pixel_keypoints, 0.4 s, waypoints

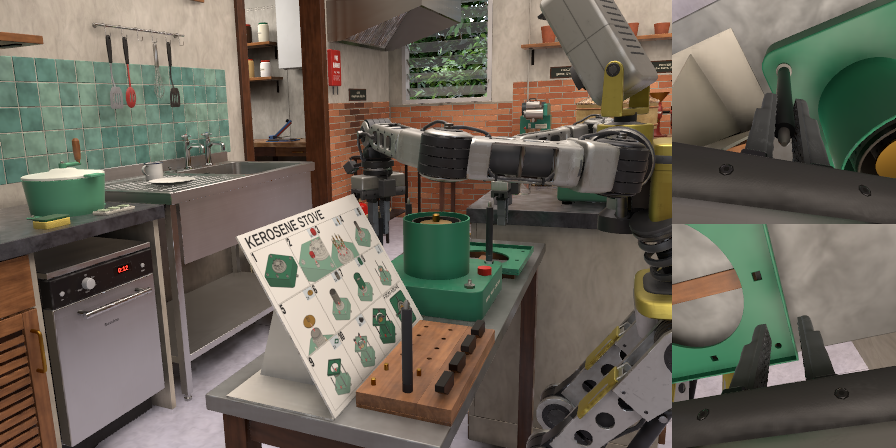R 480 -11 1666, 4 98 20, 45 -20 87, 26. L 95 11 1274, 4 98 20, 87 -13 48, 15. Base. Camera 1207, -4 -98 -20

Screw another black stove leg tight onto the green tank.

R665431500 L541425500551503503532509497
